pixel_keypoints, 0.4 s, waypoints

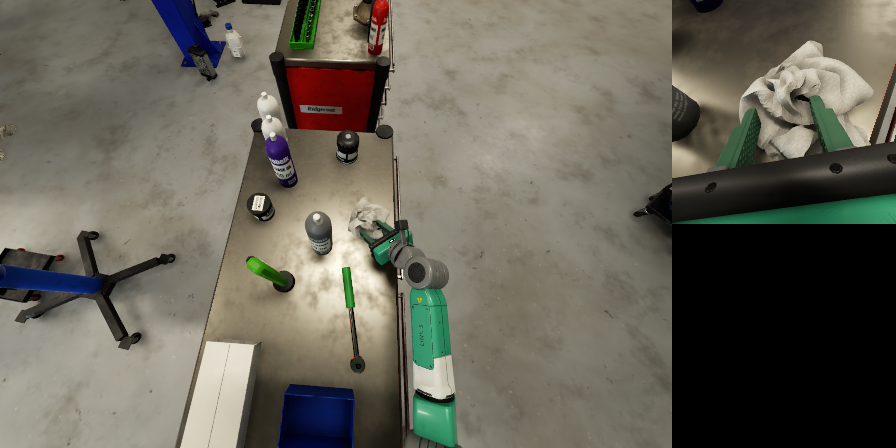R 108 15 686, -44 -44 78, 85 -49 19, 51. Base. Camera 1651, 0 -36 -93

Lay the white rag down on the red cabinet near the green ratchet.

R573547401532524413555501418
